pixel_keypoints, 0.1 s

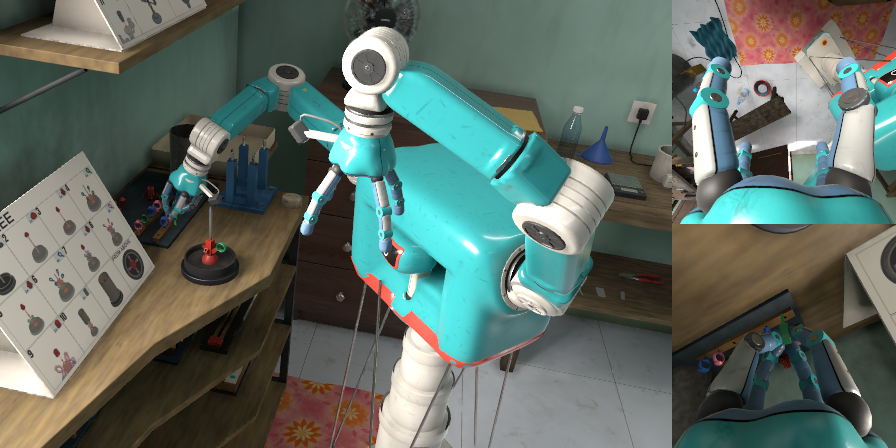R -383 -30 1527, -49 76 43, -86 -35 -36, 1, tips 0 -6 123, 10 0 124, 0 9 124, -7 0 123. L 26 -9 869, -10 86 50, -51 -47 72, 126, tips 0 73 123, 73 0 123, 0 -73 123, -73 0 123. Base. Camera 1679, 10 -86 -49

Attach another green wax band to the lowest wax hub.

R368414500352480495348477499t500506497i490500495m500489495r507500496 L529365500
